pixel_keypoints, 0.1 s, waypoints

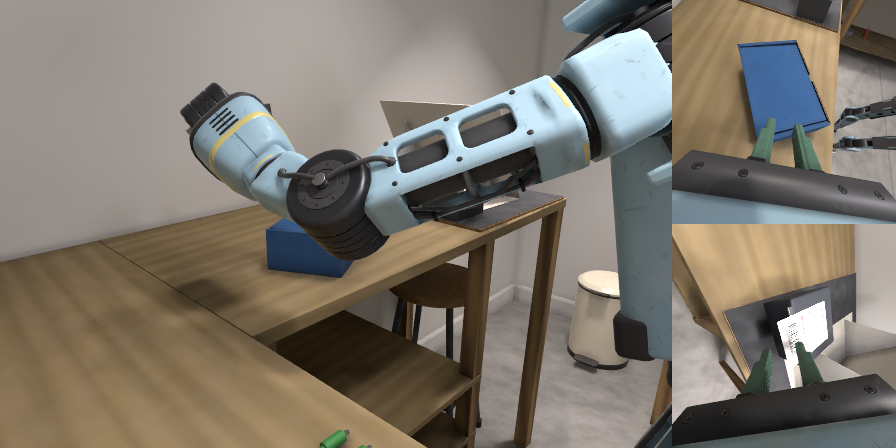R 369 -90 1179, -45 56 70, -50 -80 32, 32. L -92 -46 880, 44 56 70, 74 21 -64, 24. Base. Camera 359, 0 -96 -30

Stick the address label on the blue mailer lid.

R678389514649449513636425513 L410393499 B500500499
